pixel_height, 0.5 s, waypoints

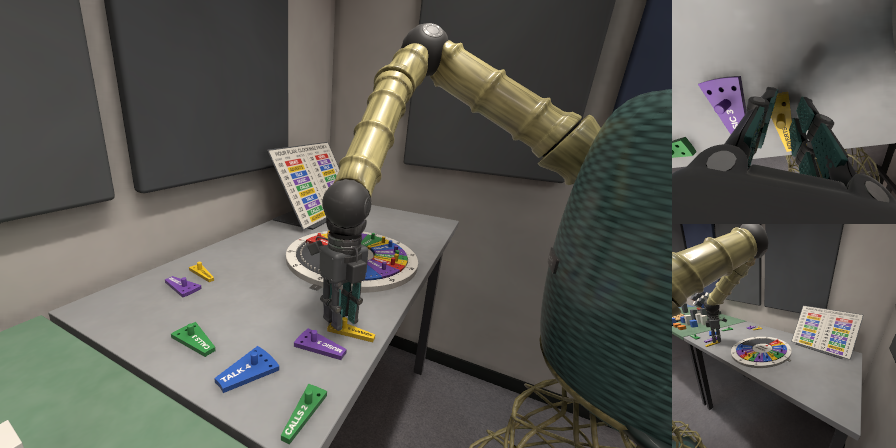R 28 394 572, 0 100 -1, 81 0 59, 28. Camera 417, 2 33 94, 100 -5 0

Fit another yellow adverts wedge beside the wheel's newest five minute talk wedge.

R340312024500500500472
